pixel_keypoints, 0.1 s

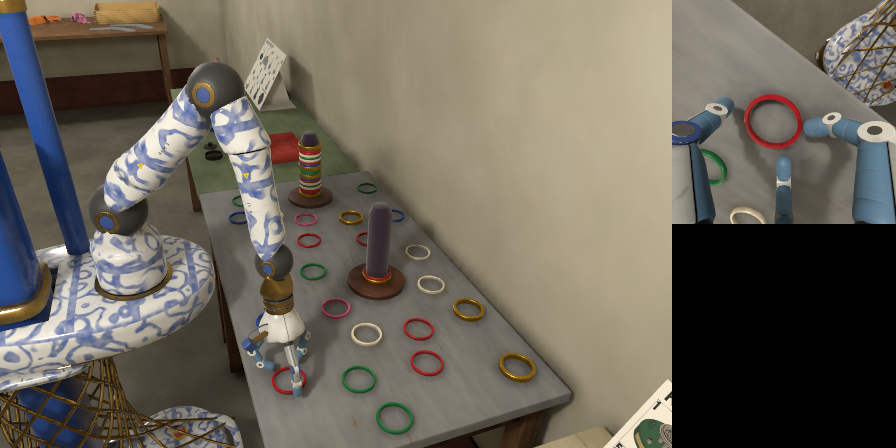R -103 303 1079, 6 93 37, -40 -32 86, 72, tips 0 -69 147, 27 16 133, -27 16 132. Base. Camera 837, 2 -85 -52

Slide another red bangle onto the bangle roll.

R444647505458741503443701507t500499500i500500500m500500500 B500500500
